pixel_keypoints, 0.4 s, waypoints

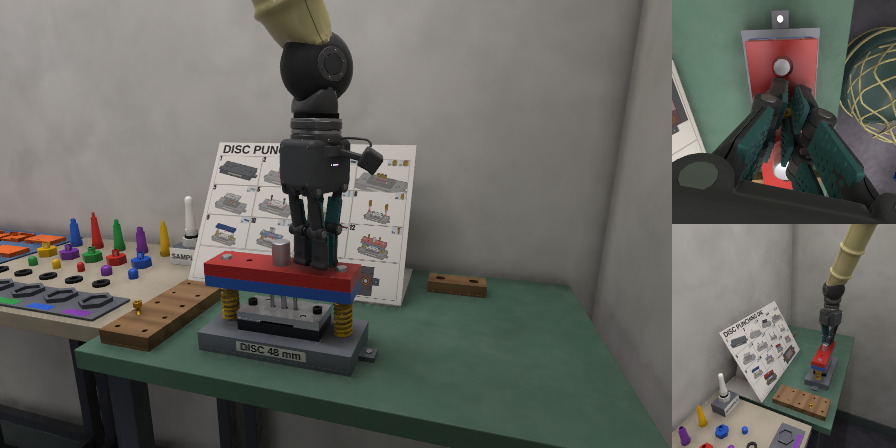R -27 38 550, -2 97 23, -58 18 -79, 7. Base. Camera 1114, 0 -97 -24

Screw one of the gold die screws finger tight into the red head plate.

R478410501485546482470547515 B500500500
